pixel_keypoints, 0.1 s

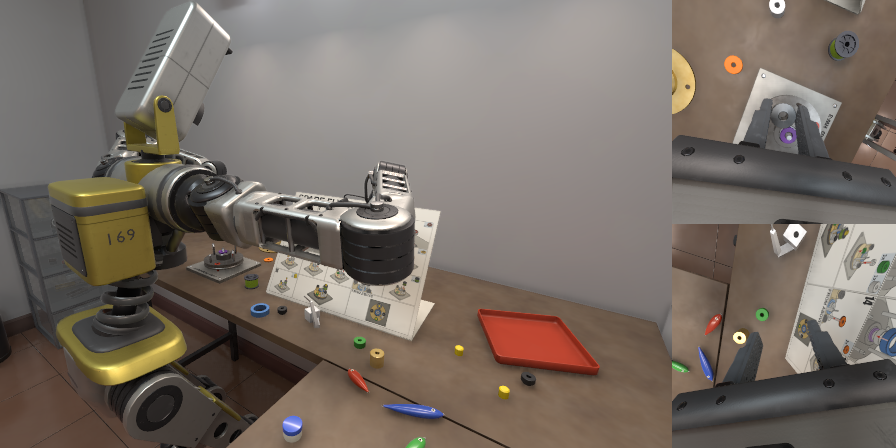R 67 106 734, -19 94 28, 8 -27 96, 54. L -315 33 1077, 30 95 13, -42 25 -87, 29. Base. Camera 453, 1 -96 -28

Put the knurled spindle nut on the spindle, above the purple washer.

R542493500 L387460500397515512401513489 B500500500
